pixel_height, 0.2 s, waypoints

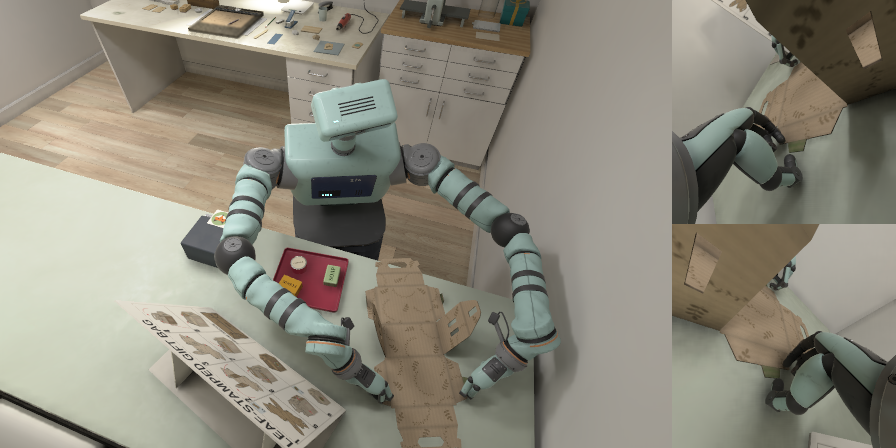R 100 870 250, 9 99 -5, 84 -11 -53, 11, tips 14 22 90, 14 56 91, 6 37 62. L 323 870 261, -9 99 -7, 79 11 61, 11, tips 14 -23 90, 15 -56 91, 5 -37 63. Base. Camera 872, 2 76 65, 100 -2 0

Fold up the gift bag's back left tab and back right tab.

R373392000500500500501t500500500i500500500m500500500 L468388000500500499501t500500500i500500500m500499500 B500500500
